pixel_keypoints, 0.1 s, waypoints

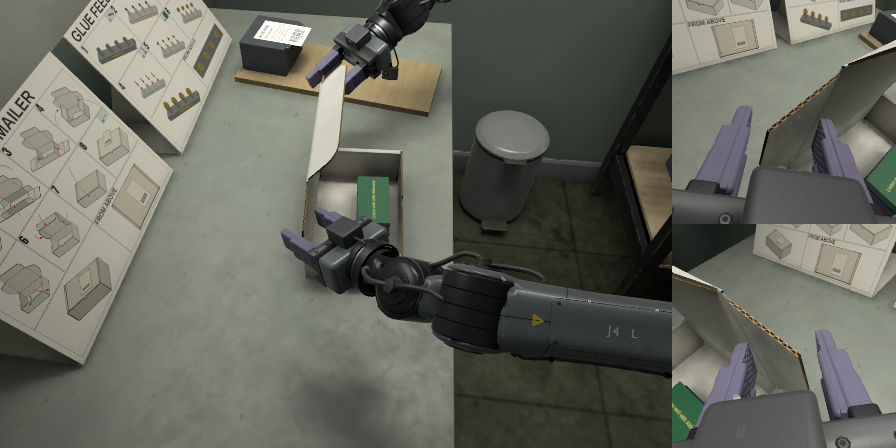R -20 -245 974, -71 69 -12, -66 -59 47, 50. L -41 7 769, -62 -33 71, 75 -51 42, 50. Base. Camera 791, 0 -63 -78

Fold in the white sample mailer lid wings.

R543232496502306504488288492 L538550508490494497469517512 B500500500
